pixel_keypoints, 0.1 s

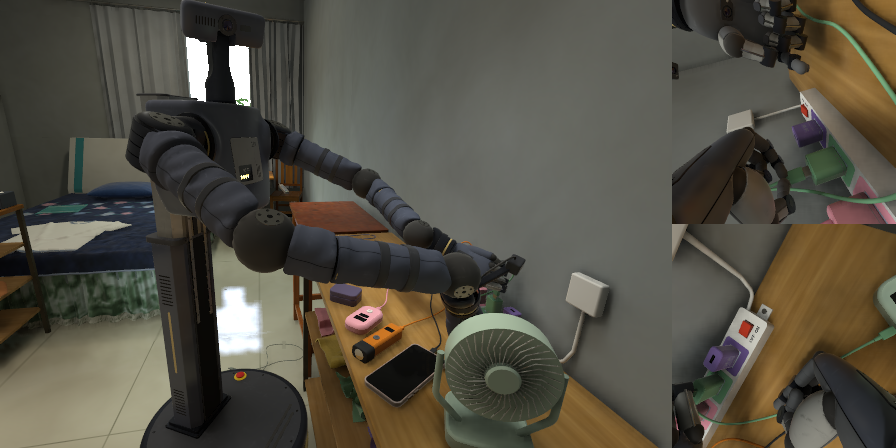R 276 211 707, 15 20 97, 35 90 -24, 0, tips 21 44 80, 17 48 125, 7 44 74, -10 40 66, -21 35 61. L 385 143 773, 87 40 28, -20 -24 95, 0, tips 17 -37 106, 19 -52 108, 7 -44 67, -10 -41 59, -22 -40 54. Base. Camera 442, 3 -96 -28

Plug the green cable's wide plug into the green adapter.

R644656500t500500500i500500500m500500500r500500500l500500500 L624566502660591502666597502t502492496i502509495m500500499r499499498l500500499 B500500500
